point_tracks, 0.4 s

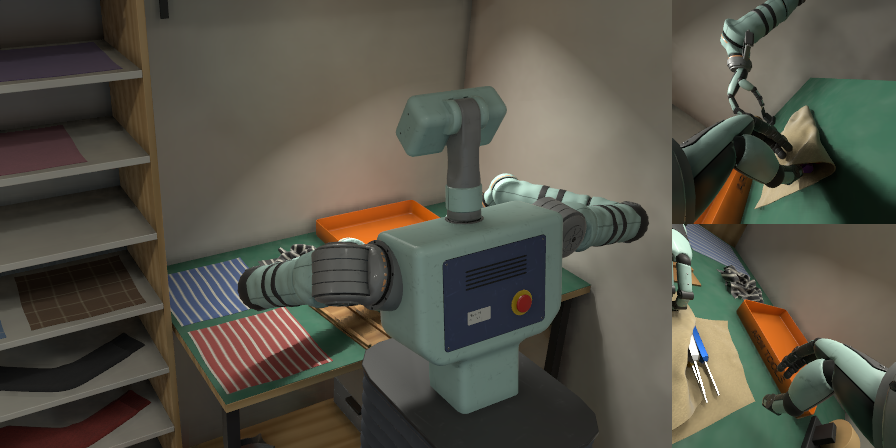R 313 33 1990, -13 85 52, -76 -42 49, 34, tips 13 16 104, 18 63 105, 3 63 105. L 168 154 1896, 30 75 60, -78 55 -30, 20, tips 13 -23 104, 17 -56 105, 3 -55 105. Base. Camera 1013, 2 -90 -44
0: (464.9, 196.0, 1.928)
1: (463.5, 240.1, 1.977)
2: (446.1, 231.2, 2.003)
3: (0.013, 0.016, 0.104)
4: (0.018, 0.063, 0.105)
5: (0.003, 0.063, 0.105)
10: (390.5, 249.8, 1.824)
11: (396.6, 289.4, 1.889)
12: (408.6, 280.2, 1.902)
13: (0.013, -0.023, 0.104)
14: (0.017, -0.056, 0.105)
15: (0.003, -0.055, 0.105)
base: (0.000, 0.000, 0.000)

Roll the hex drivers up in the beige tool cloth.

0: (465.0, 196.1, 1.928)
1: (463.6, 240.2, 1.977)
2: (446.1, 231.3, 2.004)
5: (0.004, 0.063, 0.105)
10: (389.8, 249.6, 1.822)
11: (397.2, 288.2, 1.889)
12: (405.5, 282.0, 1.897)
13: (0.013, -0.029, 0.105)
14: (0.018, -0.049, 0.105)
15: (0.003, -0.047, 0.105)
